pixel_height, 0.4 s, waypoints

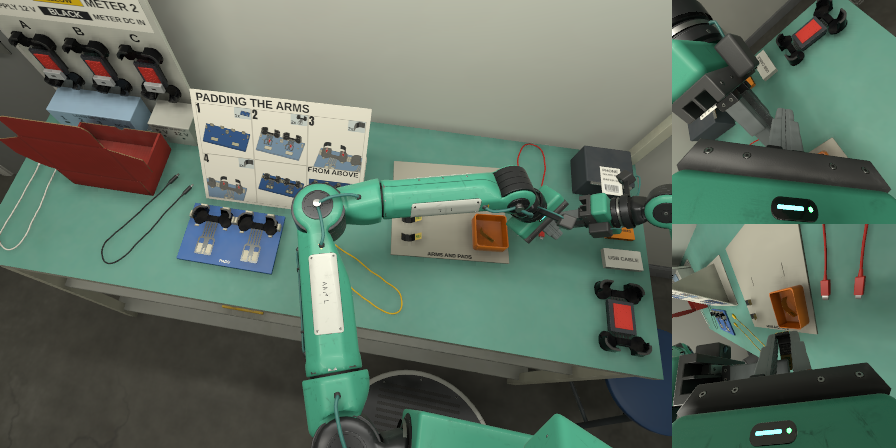R 480 854 366, -69 70 15, 69 71 -14, 18. L 473 840 336, 70 70 -15, -63 50 -59, 0. Base. Camera 996, -1 92 39, 100 1 0

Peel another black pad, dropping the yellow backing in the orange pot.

R551221142500500500498 L549234150500500500500 B500500500
